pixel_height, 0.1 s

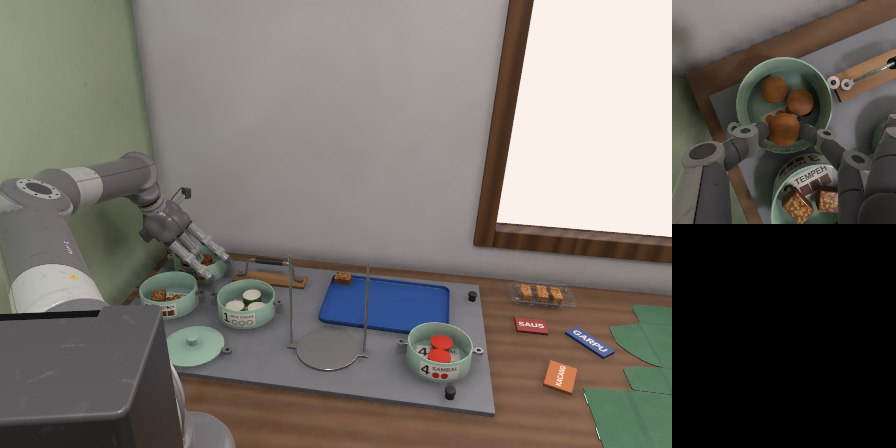R -370 695 1182, 24 91 32, 81 -1 -59, 37, tips 0 -31 176, 30 122 160, 0 29 178, -30 119 162. Base. Camera 777, 1 45 89, 100 -1 0

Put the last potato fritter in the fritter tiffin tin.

R187257073501500501501t500498500i500502498m500502500r500505496 B500500500
